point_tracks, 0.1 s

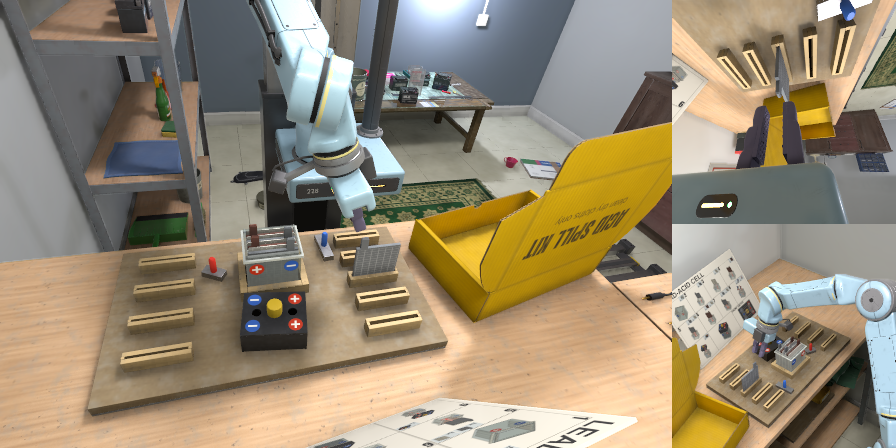R 28 -14 575, 25 75 61, -23 -57 79, 17. Camera 513, 8 -77 -63
0: (333.6, 143.4, 0.501)
1: (357.2, 220.4, 0.560)
2: (350.6, 206.8, 0.589)

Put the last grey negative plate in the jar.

0: (344.8, 154.4, 0.499)
1: (366.9, 226.7, 0.566)
2: (359.6, 211.6, 0.594)
